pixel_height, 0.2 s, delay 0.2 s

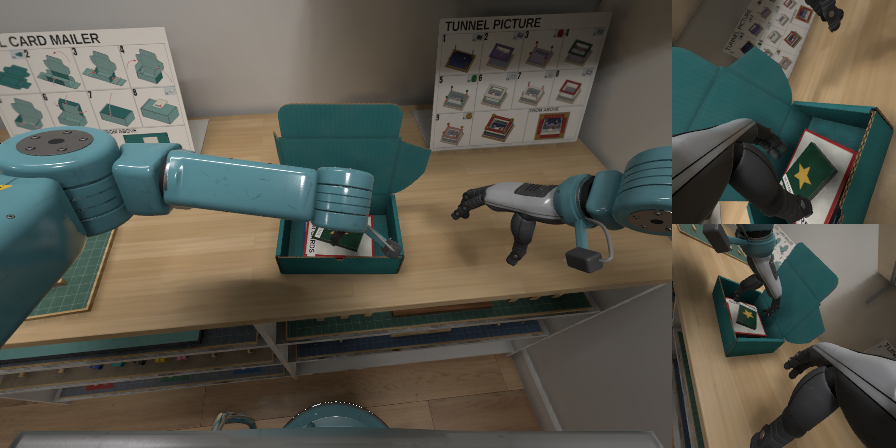R 251 412 272, 0 100 0, -57 0 82, 93, tips 15 -6 124, 21 105 124, 4 98 125. L 12 453 329, -22 97 8, -34 0 -94, 70, tips 15 -4 124, 21 -91 126, 4 -89 126. Base. Head 0 54. Camera 539, 0 81 58, 100 0 0

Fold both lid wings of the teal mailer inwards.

R484232129501493501476t500513500i500481501m500489500 L331216133500530507499t500500500i500501500m500500500
